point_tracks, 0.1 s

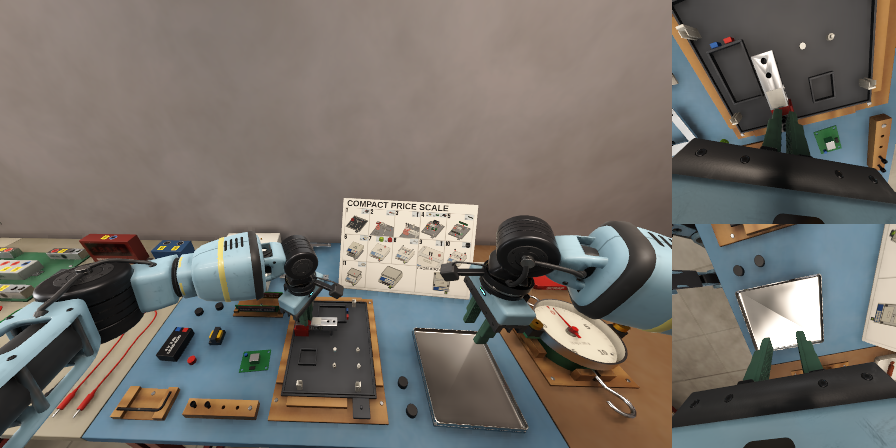R 276 205 448, -1 83 55, 2 -55 83, 33. L -77 242 583, 1 84 54, -51 47 -72, 8. Base. Camera 601, 0 -84 -55
0: (499.3, 285.1, 0.382)
1: (481.6, 339.8, 0.426)
2: (468.3, 314.6, 0.470)
10: (300.9, 284.9, 0.518)
11: (301.8, 321.3, 0.573)
12: (308.3, 313.0, 0.593)
base: (0.000, 0.000, 0.000)

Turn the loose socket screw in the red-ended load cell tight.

0: (499.1, 284.9, 0.382)
1: (481.3, 339.4, 0.426)
2: (468.2, 314.5, 0.470)
10: (301.0, 285.4, 0.518)
11: (300.8, 322.6, 0.571)
12: (308.9, 312.6, 0.595)
